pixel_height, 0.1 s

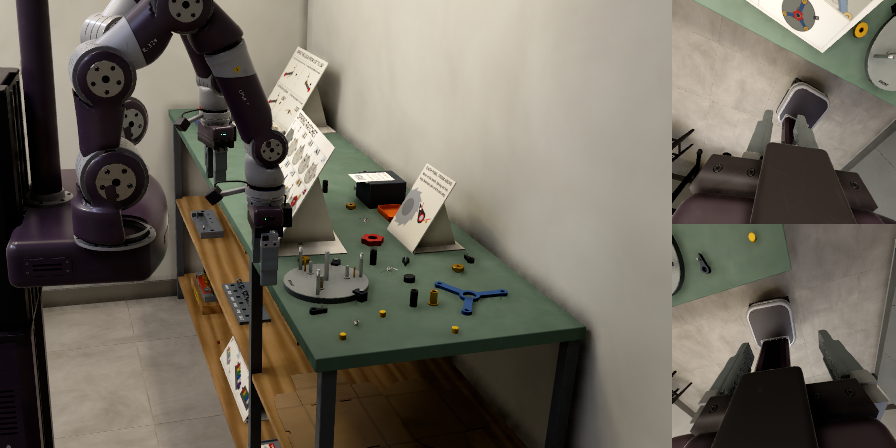R -104 583 1378, 0 100 0, 23 0 -97, 94. L -254 559 1855, 1 100 1, 52 1 -85, 32. Base. Camera 756, 1 34 94, 100 -4 0

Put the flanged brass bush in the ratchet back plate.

R263266173500500500500 L213174198499496500500
